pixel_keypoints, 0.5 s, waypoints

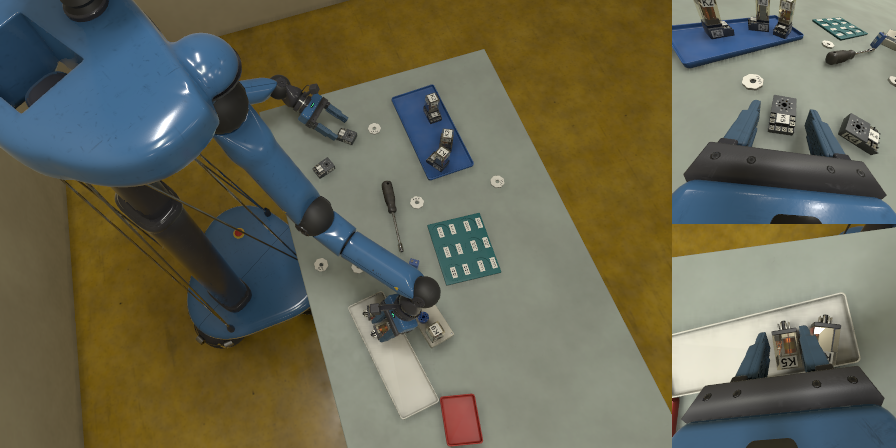R 122 280 1452, -39 53 75, -36 -84 41, 43. L 8 -308 1732, 83 52 19, -45 83 -33, 64. Base. Camera 2294, -9 -41 -91

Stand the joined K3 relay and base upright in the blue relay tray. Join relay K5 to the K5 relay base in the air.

R567628509550672508541640509 L474331509500378510511348509 B500500500
